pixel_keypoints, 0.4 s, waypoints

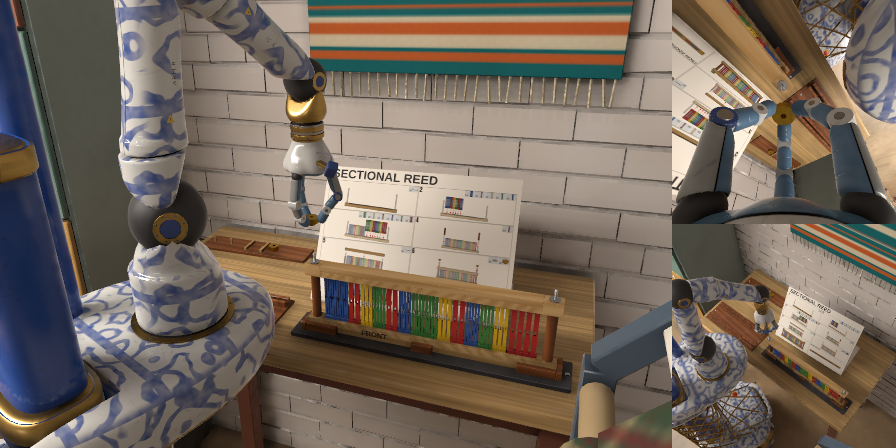R -46 -14 1092, 3 92 39, -100 1 4, 20, tips 0 -19 146, 16 9 146, -15 9 145. Base. Camera 664, -3 -92 -39

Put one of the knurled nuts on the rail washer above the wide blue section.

R472411508482502507468502507t500512494i487492493m513492493 B500500500
